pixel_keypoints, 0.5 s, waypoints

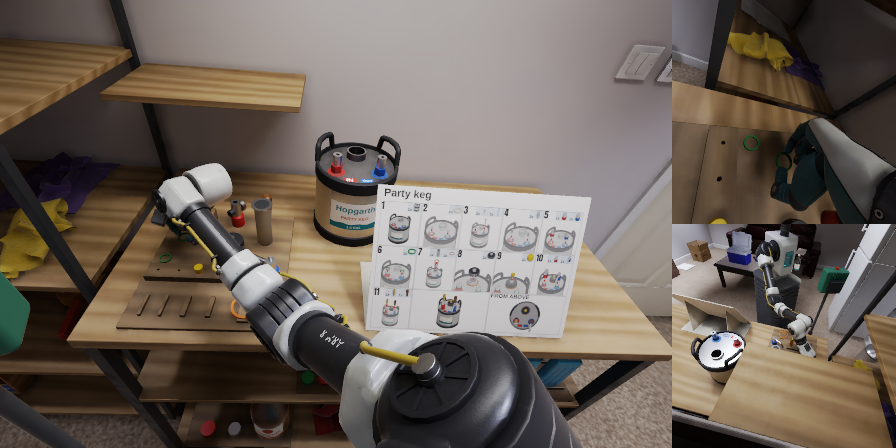R -361 35 785, -10 74 66, -85 -41 34, 12, tips 17 28 106, 17 66 108, 6 43 69, -10 41 61, -21 40 55. Base. Head -56 38. Camera 609, 7 -75 -65

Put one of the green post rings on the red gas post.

R412386446420459454411454448t500501499i500498499m500500500r500500500l500500500 B500500500
